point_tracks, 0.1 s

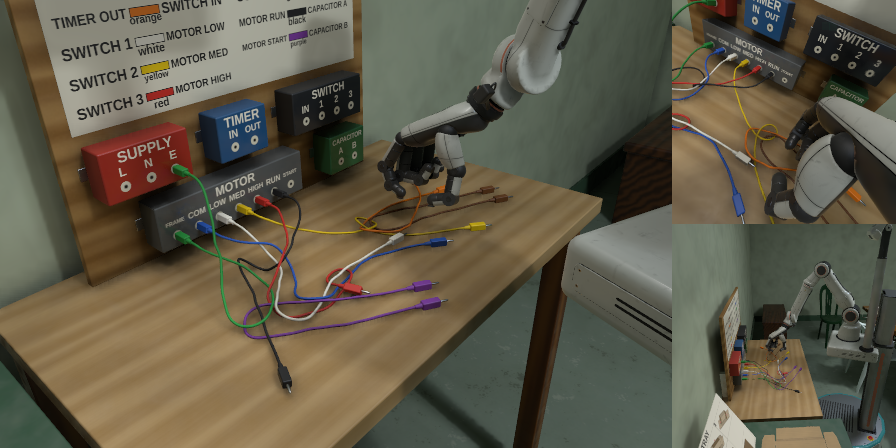R 141 -37 1001, -14 96 26, -80 -26 53, 25, tips 24 34 155, 23 99 157, 9 62 106, -14 57 94, -30 55 85. Base. Camera 497, -4 -88 -48
0: (427.0, 134.8, 0.970)
1: (425.9, 205.2, 0.989)
2: (403.6, 199.0, 1.013)
3: (0.024, 0.034, 0.155)
4: (0.023, 0.099, 0.157)
5: (0.009, 0.062, 0.106)
6: (-0.014, 0.057, 0.094)
7: (-0.030, 0.055, 0.085)
base: (0.000, 0.000, 0.000)

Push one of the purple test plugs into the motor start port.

0: (426.5, 132.0, 0.969)
1: (425.5, 202.6, 0.987)
2: (403.1, 196.6, 1.011)
4: (0.023, 0.100, 0.157)
7: (-0.030, 0.056, 0.084)
